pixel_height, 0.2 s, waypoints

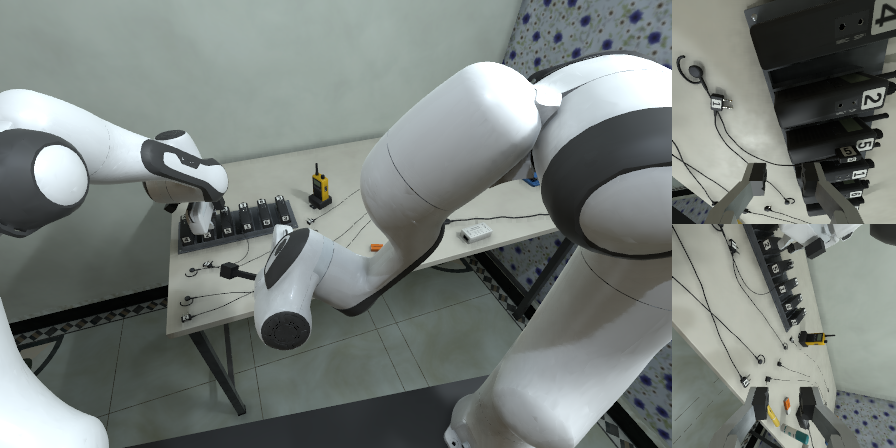R -136 564 469, -23 48 84, 19 -83 53, 26. L -368 654 717, 8 100 4, -9 -3 100, 30. Camera 760, 0 68 73, 100 0 0

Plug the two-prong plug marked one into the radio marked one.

R274263196 L210220103504517501500
